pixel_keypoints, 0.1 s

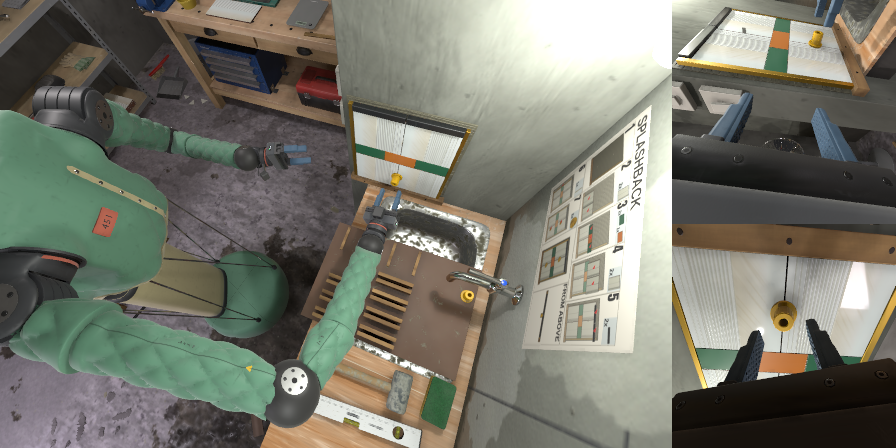R 188 -105 1034, 37 -88 30, -85 -19 49, 50. L -106 -238 1030, 99 -4 -10, 10 29 95, 70. Base. Camera 1053, -10 -37 -93

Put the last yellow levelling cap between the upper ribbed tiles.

R542499500563455500544451500 L435399501 B500500500
